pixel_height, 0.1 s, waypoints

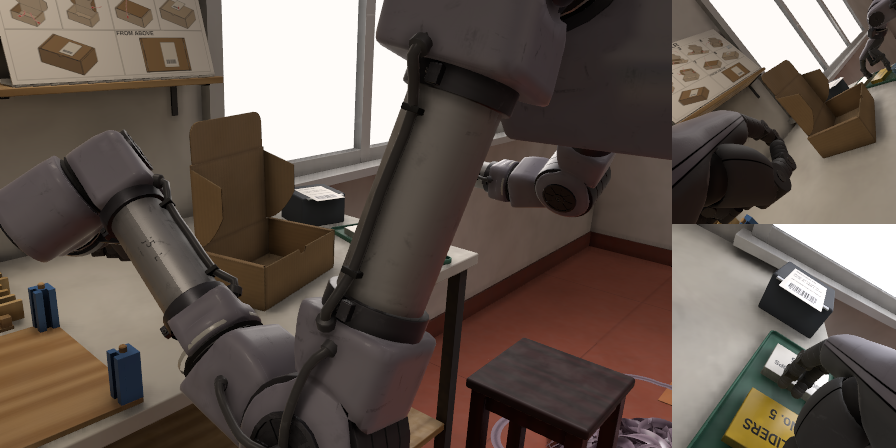R 118 435 1302, -9 99 -6, -50 1 86, 73, tips 15 3 125, 24 91 125, 5 91 125, -11 40 66, -27 38 60. L -245 296 714, -2 90 44, 4 44 -90, 0, tips 33 -78 94, 27 -111 121, 5 -40 64, -11 -37 59, -27 -36 54. Base. Camera 472, 1 31 95, 100 -3 0

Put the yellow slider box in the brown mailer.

R384237022500500500501t500500500i500500500m500501500r500500500l500500499 L128269176t500500500i500499499m500499500r500500500l500501500 B500500500
